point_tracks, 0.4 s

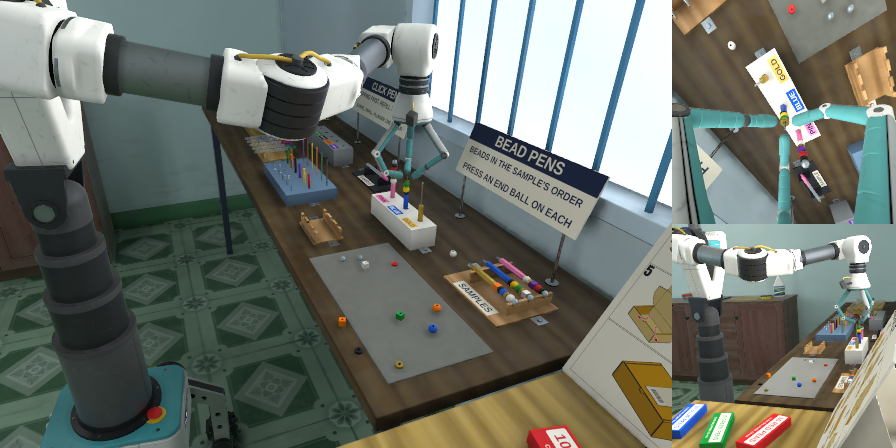R 156 -85 1039, 0 89 46, -78 -29 56, 23, tips 0 -17 167, 16 9 167, -16 10 167. Base. Camera 506, 0 -89 -46
0: (409.6, 131.2, 0.984)
1: (414.4, 186.8, 1.027)
2: (397.5, 182.1, 1.051)
3: (0.000, -0.017, 0.167)
4: (0.016, 0.009, 0.167)
5: (-0.016, 0.010, 0.167)
base: (0.000, 0.000, 0.000)

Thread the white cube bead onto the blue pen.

0: (403.4, 123.7, 0.944)
1: (412.6, 183.2, 0.981)
2: (387.6, 175.9, 1.018)
3: (0.000, -0.027, 0.167)
4: (0.024, 0.014, 0.167)
5: (-0.025, 0.014, 0.167)
